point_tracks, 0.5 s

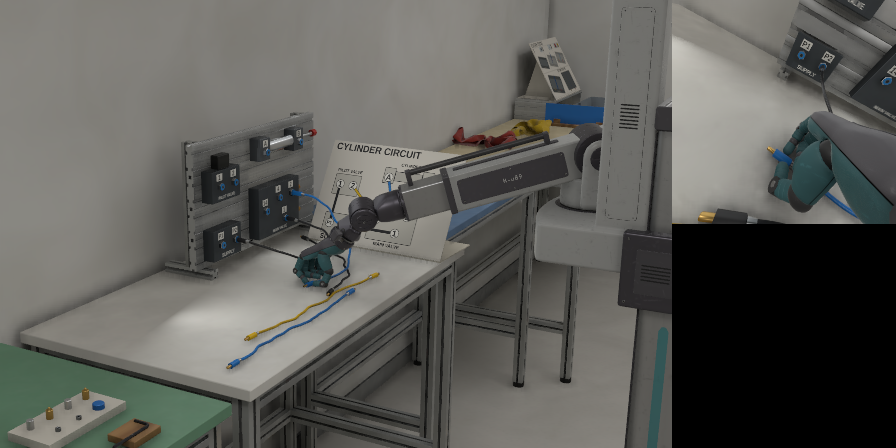R -63 157 2462, -13 99 8, -85 -15 51, 0, tips 18 33 103, 19 60 104, 6 36 87, -9 31 78, -18 32 70. Base. Camera 809, 0 -96 -27
0: (315.8, 238.7, 2.452)
1: (312.9, 287.4, 2.456)
2: (306.1, 285.9, 2.467)
3: (0.018, 0.033, 0.103)
4: (0.019, 0.060, 0.104)
5: (0.006, 0.036, 0.087)
6: (-0.009, 0.031, 0.078)
7: (-0.018, 0.032, 0.070)
base: (0.000, 0.000, 0.000)

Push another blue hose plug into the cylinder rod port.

0: (315.7, 239.5, 2.453)
1: (312.9, 288.2, 2.457)
2: (306.0, 286.6, 2.468)
3: (0.019, 0.043, 0.099)
4: (0.021, 0.049, 0.098)
5: (0.006, 0.034, 0.083)
6: (-0.008, 0.030, 0.074)
7: (-0.017, 0.031, 0.066)
